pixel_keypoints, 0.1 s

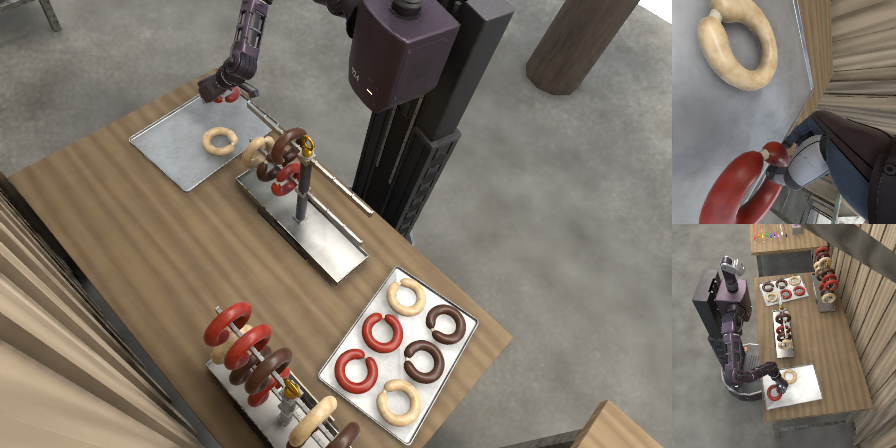R -376 -386 1441, -30 -13 94, -80 57 -17, 13, tips 14 20 104, 13 54 105, 6 37 53, -8 35 48, -18 34 44. Base. Camera 1158, 12 -50 -86

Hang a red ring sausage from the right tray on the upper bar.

R374285462381303468375309470t499512498i502488497m500500500r500501499l500500500 B500500500
